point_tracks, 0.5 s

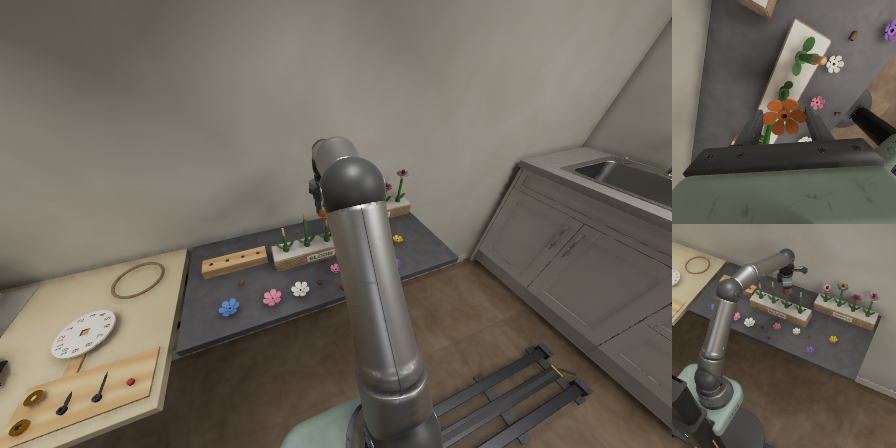R -35 -38 801, -1 77 64, 78 40 -48, 59. Base. Camera 665, 0 -78 -63
0: (324.4, 182.6, 0.724)
1: (317.0, 208.3, 0.820)
2: (333.7, 216.7, 0.782)
base: (0.000, 0.000, 0.000)

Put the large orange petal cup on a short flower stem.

0: (324.4, 185.9, 0.732)
1: (317.5, 211.1, 0.826)
2: (333.3, 219.2, 0.790)
